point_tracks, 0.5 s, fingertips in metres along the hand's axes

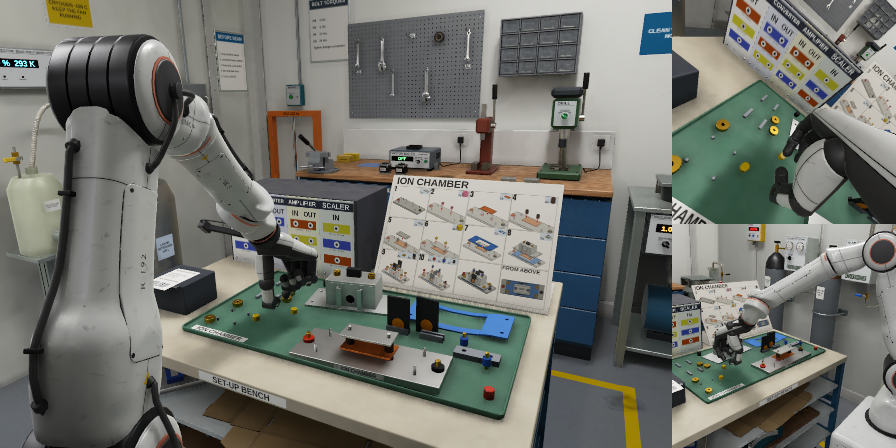R -119 177 1046, 4 96 26, 42 -26 87, 10, tips 25 44 155, 25 89 156, 8 61 105, -14 57 94, -30 55 85. Base. Camera 491, -3 -96 -27
0: (278.0, 251.4, 1.014)
1: (278.2, 304.9, 1.033)
2: (285.1, 299.5, 1.058)
3 thumb: (0.025, 0.044, 0.155)
4 index: (0.025, 0.089, 0.156)
5 middle: (0.008, 0.061, 0.105)
6 ring: (-0.014, 0.057, 0.094)
7 little: (-0.030, 0.055, 0.085)
base: (0.000, 0.000, 0.000)

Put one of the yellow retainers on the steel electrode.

0: (289.8, 249.2, 1.031)
1: (290.4, 301.8, 1.051)
2: (295.2, 296.2, 1.078)
3 thumb: (0.024, 0.043, 0.155)
5 middle: (0.008, 0.061, 0.106)
6 ring: (-0.015, 0.057, 0.094)
